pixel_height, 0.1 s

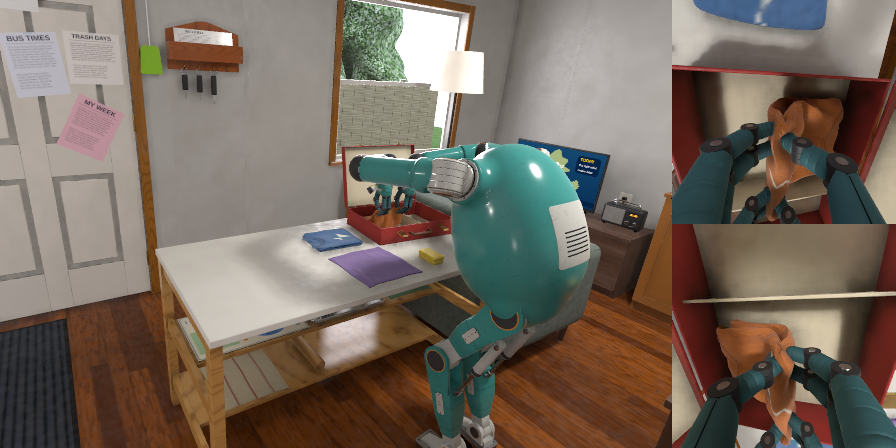R 318 582 1813, -18 97 15, 47 21 -86, 0, tips 0 -8 145, 12 10 146, -12 9 146. L 225 579 1771, -5 98 21, -47 -21 86, 3, tips 0 4 143, 12 -16 146, -12 -15 146. Base. Camera 684, 2 34 94, 100 -6 0

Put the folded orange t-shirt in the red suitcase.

R399210098499500499499t500522487i500483492m500481491 L379211101499500499498t500481489i500518493m500516493 B500500500
